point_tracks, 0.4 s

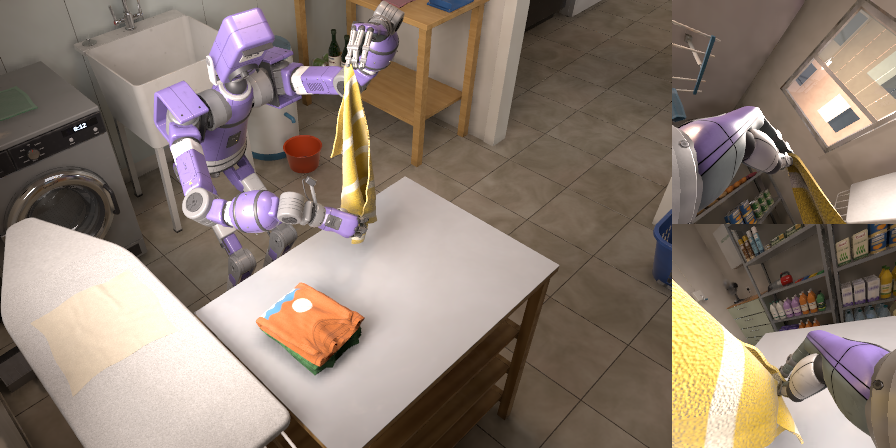R 74 -11 1697, 56 0 83, 75 42 -50, 0, tips 14 38 125, 22 53 126, 3 47 124, -12 47 122. L 39 -392 1479, -30 94 -17, 25 25 94, 0, tips 16 -44 124, 22 -52 126, 5 -43 122, -13 -47 122. Base. Camera 2102, -3 -74 -67
0: (338.0, 218.8, 1.597)
1: (358.8, 217.7, 1.702)
2: (364.3, 220.7, 1.692)
3: (0.014, 0.038, 0.125)
4: (0.022, 0.053, 0.126)
5: (0.003, 0.047, 0.124)
6: (-0.012, 0.047, 0.122)
10: (365.2, 19.2, 1.499)
11: (352.1, 64.7, 1.489)
12: (350.2, 60.7, 1.470)
13: (0.016, -0.044, 0.124)
14: (0.022, -0.052, 0.126)
15: (0.005, -0.043, 0.122)
16: (-0.013, -0.047, 0.122)
base: (0.000, 0.000, 0.000)

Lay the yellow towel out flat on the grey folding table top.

0: (338.5, 219.5, 1.599)
1: (359.5, 218.1, 1.704)
2: (365.0, 221.0, 1.693)
3: (0.020, 0.075, 0.105)
4: (0.018, 0.026, 0.113)
5: (0.005, 0.039, 0.120)
10: (364.7, 18.9, 1.498)
11: (351.3, 64.3, 1.486)
12: (349.4, 60.1, 1.467)
13: (0.020, -0.076, 0.105)
14: (0.018, -0.028, 0.114)
15: (0.005, -0.040, 0.120)
16: (-0.013, -0.048, 0.122)
